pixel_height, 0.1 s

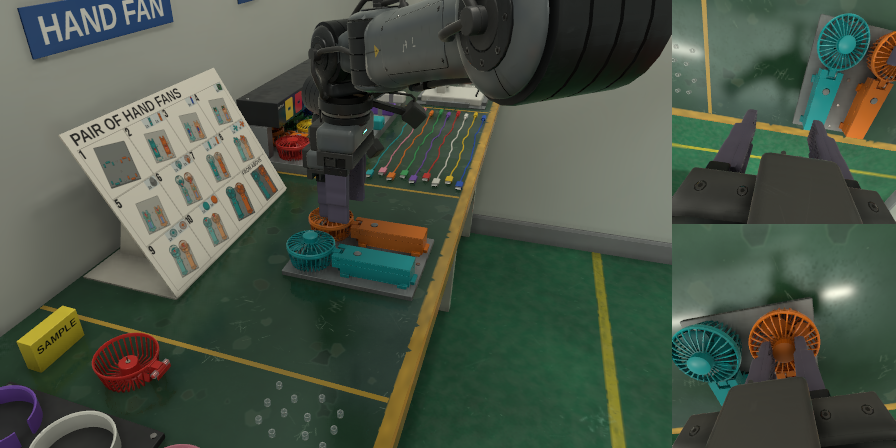R -18 455 850, 0 100 -1, 34 1 94, 25. L 9 341 649, 0 100 0, 34 0 94, 60. Base. Camera 524, -1 50 87, 100 2 0

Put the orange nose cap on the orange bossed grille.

R330205069500500500490 L346201183 B500500500
